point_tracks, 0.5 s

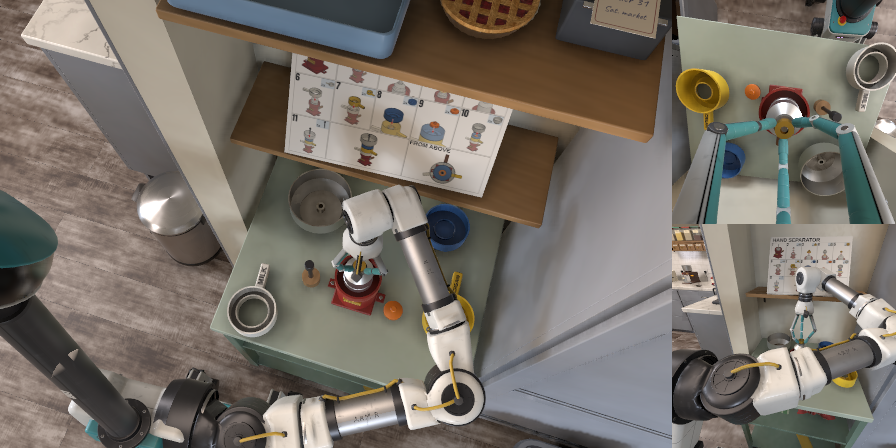R 55 94 1313, 0 38 93, -77 -59 24, 28, tips 0 -20 199, 18 10 200, -18 9 199. Base. Camera 1474, 0 -38 -93
0: (361.0, 246.1, 1.202)
1: (367.0, 270.2, 1.307)
2: (350.9, 257.6, 1.318)
3: (0.000, -0.020, 0.199)
4: (0.018, 0.010, 0.200)
5: (-0.018, 0.009, 0.199)
base: (0.000, 0.000, 0.000)

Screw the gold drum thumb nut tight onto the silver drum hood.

0: (360.0, 246.4, 1.201)
1: (370.2, 258.2, 1.318)
2: (345.7, 269.6, 1.308)
3: (0.000, -0.028, 0.199)
4: (0.024, 0.014, 0.199)
5: (-0.024, 0.013, 0.199)
